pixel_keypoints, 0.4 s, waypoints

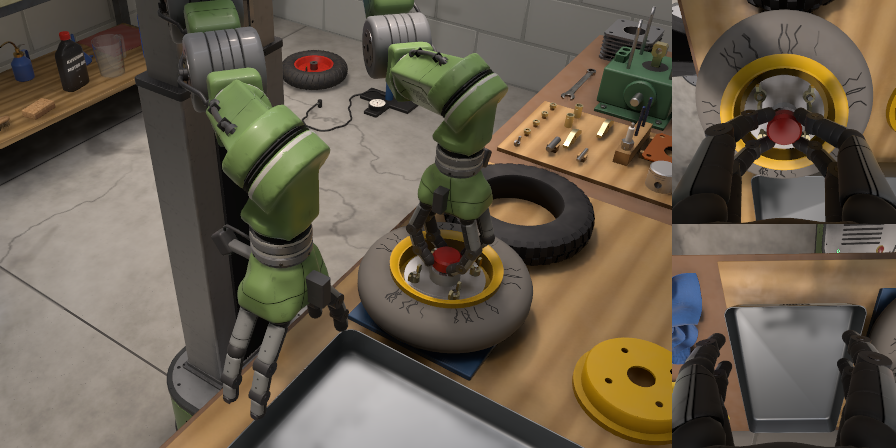R -52 142 783, 0 79 61, 57 -50 65, 126, tips 18 -74 147, 18 74 147, -18 74 147, -18 -74 147. L 156 44 1006, 0 79 61, 81 36 -46, 20, tips 19 18 146, 18 -18 146, -18 -17 146, -18 18 146. Base. Camera 1566, 0 -79 -61

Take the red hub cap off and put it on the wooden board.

R448570499409758499491634500 L619430494618541498602531491t500484493i500523490m500522490r500476489 B500500500
